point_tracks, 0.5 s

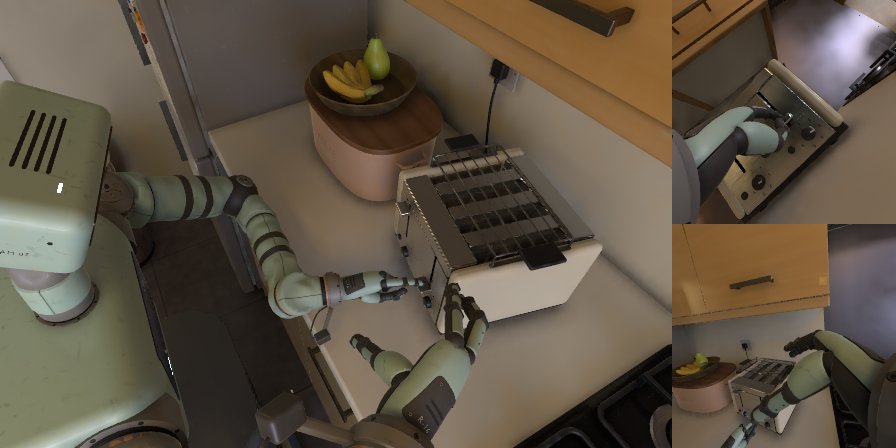R 66 87 394, -11 -32 94, 90 -44 -4, 81, tips 13 -10 103, 18 89 104, 3 90 105. L 120 132 819, 80 29 53, -58 60 55, 0, tips 28 -66 79, 24 -96 101, 4 -34 54. Camera 758, -4 -66 -75
0: (456.3, 415.8, 0.282)
1: (357.4, 342.2, 0.397)
2: (456.8, 294.6, 0.392)
3: (0.013, -0.010, 0.103)
4: (0.018, 0.089, 0.104)
5: (0.003, 0.090, 0.105)
10: (349.1, 278.6, 0.756)
11: (394.9, 295.3, 0.825)
12: (401.9, 289.9, 0.814)
13: (0.028, -0.066, 0.079)
14: (0.024, -0.096, 0.101)
15: (0.004, -0.034, 0.054)

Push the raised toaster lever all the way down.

0: (456.0, 415.7, 0.282)
1: (357.3, 342.2, 0.397)
2: (456.6, 294.5, 0.392)
10: (346.8, 276.5, 0.749)
11: (392.5, 293.9, 0.820)
12: (399.6, 288.5, 0.809)
14: (0.023, -0.080, 0.105)
